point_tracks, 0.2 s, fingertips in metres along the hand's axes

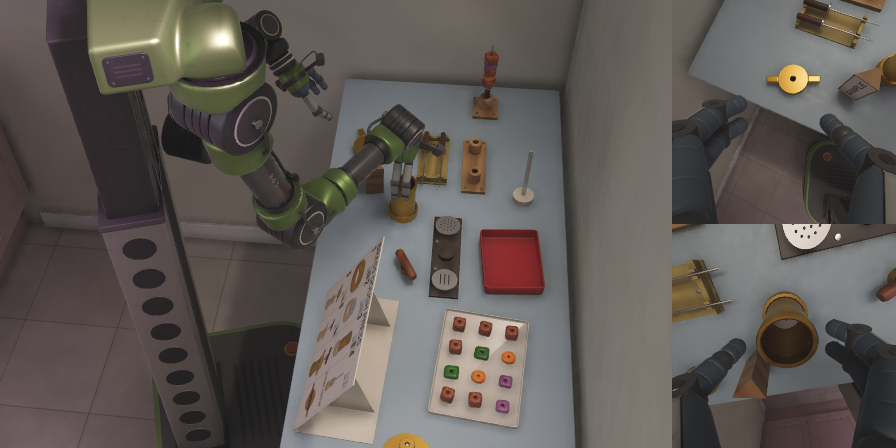R 158 -102 2094, 3 66 75, -24 74 -64, 76, tips 0 -46 145, 12 47 146, -12 48 146. L -31 -289 2158, 54 35 77, 22 82 -53, 69, tips 0 44 146, 12 -43 147, -12 -43 147. Base. Camera 2409, -3 -64 -76
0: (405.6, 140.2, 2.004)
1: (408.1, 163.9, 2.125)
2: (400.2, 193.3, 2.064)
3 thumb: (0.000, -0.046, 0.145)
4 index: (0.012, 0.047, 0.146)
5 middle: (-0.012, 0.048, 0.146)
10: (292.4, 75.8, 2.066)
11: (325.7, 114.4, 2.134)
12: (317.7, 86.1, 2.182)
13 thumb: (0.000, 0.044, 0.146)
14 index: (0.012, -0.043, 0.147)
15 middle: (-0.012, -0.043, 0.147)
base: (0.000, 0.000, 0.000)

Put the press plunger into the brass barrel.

0: (405.9, 140.2, 2.005)
1: (408.3, 164.2, 2.125)
2: (400.5, 193.2, 2.065)
4 index: (0.012, 0.045, 0.147)
5 middle: (-0.012, 0.046, 0.146)
10: (292.5, 75.9, 2.067)
11: (324.9, 111.1, 2.140)
12: (318.7, 89.3, 2.177)
13 thumb: (0.000, 0.033, 0.146)
14 index: (0.012, -0.031, 0.147)
15 middle: (-0.012, -0.031, 0.147)
